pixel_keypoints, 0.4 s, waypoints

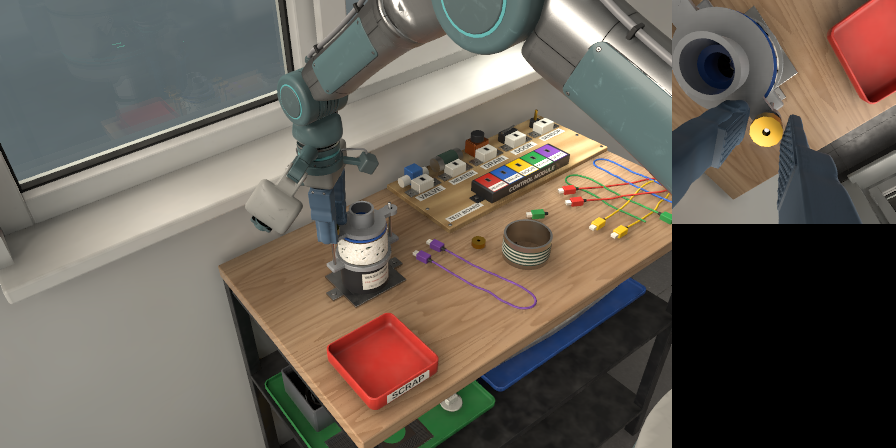R -12 16 1016, 8 80 60, -31 59 -75, 31. Camera 783, -8 -79 -61

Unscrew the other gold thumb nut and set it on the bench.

R480417508501503495472514523
